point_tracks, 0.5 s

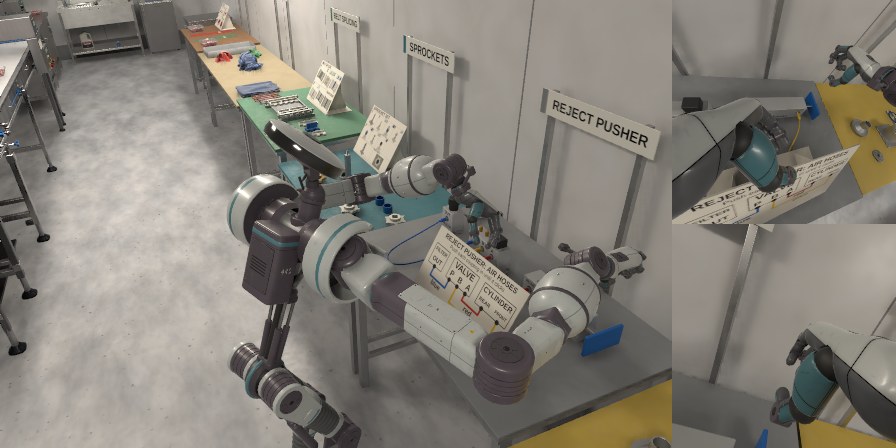R 830 155 1556, 42 56 72, 84 -54 -7, 27, tips 24 25 133, 25 91 135, 8 54 93. L 465 53 1677, -4 96 -27, -89 -16 -43, 38, tips 21 -26 153, 30 -84 155, 5 -85 155. Base. Camera 1240, -6 -86 -51
0: (619.9, 254.9, 1.470)
1: (614.3, 280.7, 1.558)
2: (628.5, 272.1, 1.555)
3: (0.024, 0.025, 0.133)
4: (0.025, 0.091, 0.135)
5: (0.008, 0.054, 0.093)
10: (482.6, 203.4, 1.710)
11: (476.6, 238.5, 1.664)
12: (491.0, 241.3, 1.689)
13: (0.021, -0.026, 0.153)
14: (0.030, -0.084, 0.155)
15: (0.005, -0.085, 0.155)
base: (0.000, 0.000, 0.000)

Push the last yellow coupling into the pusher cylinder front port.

0: (619.0, 254.1, 1.470)
1: (613.6, 280.0, 1.558)
2: (627.9, 271.3, 1.555)
5: (0.008, 0.054, 0.092)
10: (439.4, 193.5, 1.699)
11: (441.3, 229.6, 1.643)
12: (465.4, 223.7, 1.657)
13: (0.021, -0.017, 0.153)
14: (0.030, -0.098, 0.155)
15: (0.005, -0.098, 0.154)
